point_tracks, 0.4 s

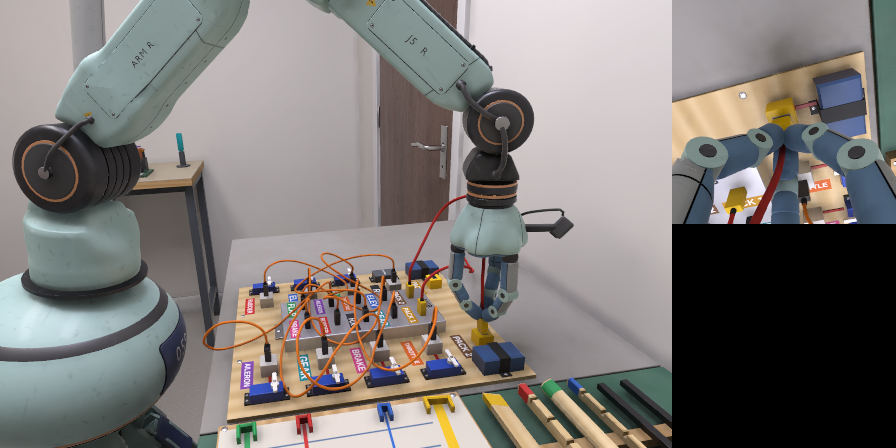R 202 115 604, 5 95 31, -58 28 -76, 1, tips 0 -8 147, 7 4 147, -7 6 147. Base. Camera 367, -4 -95 -31
0: (488.4, 223.5, 0.566)
1: (485.8, 303.9, 0.612)
2: (480.7, 310.5, 0.595)
3: (0.000, -0.008, 0.147)
4: (0.007, 0.004, 0.147)
5: (-0.007, 0.006, 0.147)
base: (0.000, 0.000, 0.000)

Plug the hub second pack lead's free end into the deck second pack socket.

0: (488.1, 229.8, 0.569)
1: (483.6, 309.1, 0.615)
2: (480.6, 315.9, 0.599)
3: (0.000, -0.005, 0.144)
4: (0.009, 0.001, 0.145)
5: (-0.007, 0.004, 0.147)
